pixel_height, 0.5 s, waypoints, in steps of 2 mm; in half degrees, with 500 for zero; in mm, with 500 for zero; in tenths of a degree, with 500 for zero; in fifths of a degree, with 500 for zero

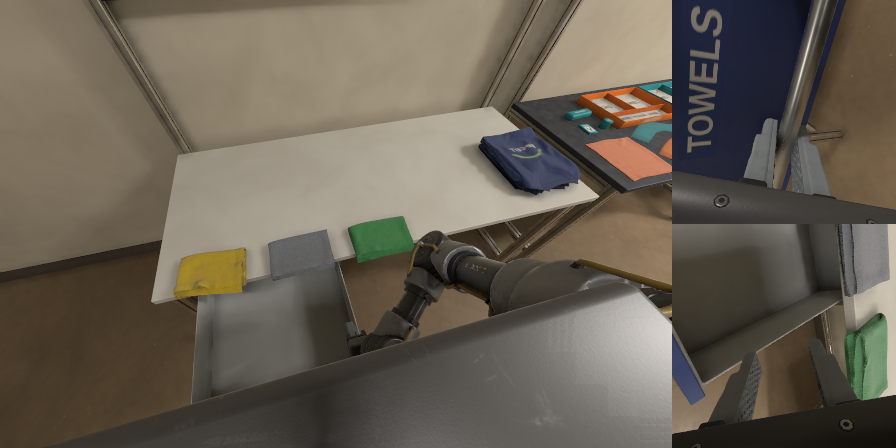R 42 709 137, -17 72 67, -17 -69 70, 44. L -164 899 -18, -21 50 84, 13 87 -48, 14. Base. Head -14 54. Camera 1604, 0 81 58, 100 0 0

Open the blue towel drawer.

R351334447 L280404352500500500516 B500500500 E500500
